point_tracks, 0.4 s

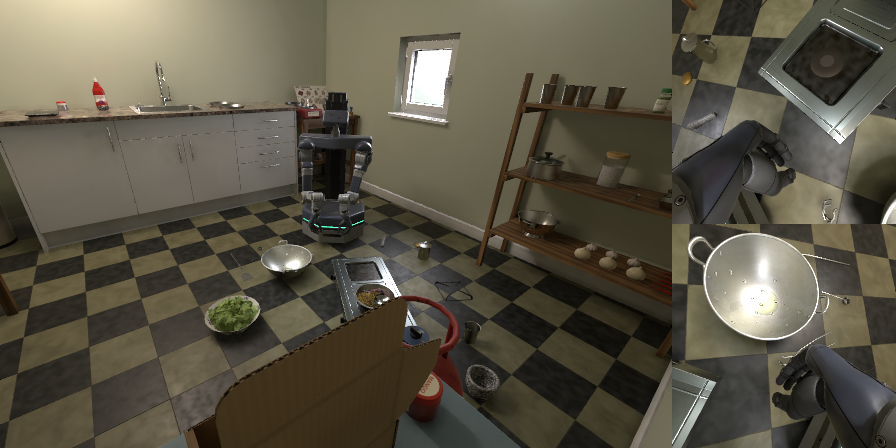R -113 52 2149, 52 80 30, -85 47 23, 10, tips 15 34 125, 21 59 125, 4 59 125, -13 60 122, -28 62 109. L 30 59 2144, -57 75 34, -82 -54 -17, 10, tips 15 -34 125, 21 -59 125, 4 -59 125, -13 -60 122, -28 -62 109. Base. Camera 1241, 3 -90 -44
0: (308.7, 216.4, 2.113)
1: (320.2, 229.6, 2.145)
2: (316.5, 231.7, 2.152)
3: (0.015, 0.034, 0.125)
4: (0.021, 0.059, 0.125)
5: (0.004, 0.059, 0.125)
6: (-0.013, 0.060, 0.122)
7: (-0.028, 0.062, 0.109)
10: (349.7, 218.3, 2.103)
11: (337.5, 230.5, 2.141)
12: (341.2, 232.9, 2.146)
13: (0.015, -0.034, 0.125)
14: (0.021, -0.059, 0.125)
15: (0.004, -0.059, 0.125)
16: (-0.013, -0.060, 0.122)
17: (-0.028, -0.062, 0.109)
base: (0.000, 0.000, 0.000)

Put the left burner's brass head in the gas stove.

0: (308.7, 216.4, 2.113)
1: (320.2, 229.6, 2.145)
2: (316.4, 231.7, 2.152)
4: (0.021, 0.060, 0.126)
5: (0.004, 0.060, 0.125)
6: (-0.013, 0.061, 0.122)
10: (349.7, 218.4, 2.103)
11: (337.5, 230.5, 2.141)
12: (341.2, 232.9, 2.146)
14: (0.021, -0.060, 0.125)
base: (-0.065, 0.100, 0.123)
